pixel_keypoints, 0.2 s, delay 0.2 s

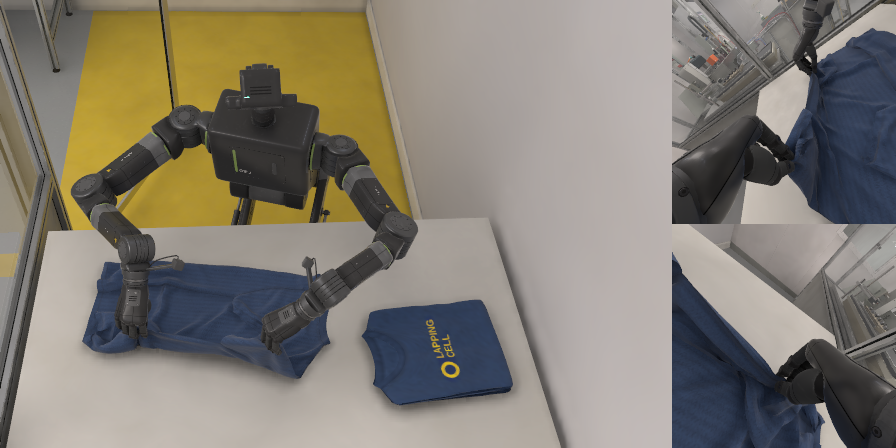R -485 269 1819, -8 67 73, -2 74 -68, 0, tips 15 42 125, 21 55 126, 2 51 125, -13 47 121, -28 49 109. L -147 277 1735, -16 66 73, 93 -13 33, 0, tips 14 -36 125, 21 -49 125, 6 -49 126, -12 -47 122, -27 -49 109. Base. Camera 2465, 8 -65 -76

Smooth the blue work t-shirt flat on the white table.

R304630512311666512309676512t505535482i499478490m503490495r500500500l500500500 L441625505440666504432668505t505463482i498521490m498510494r500500500l500500500 B500500500
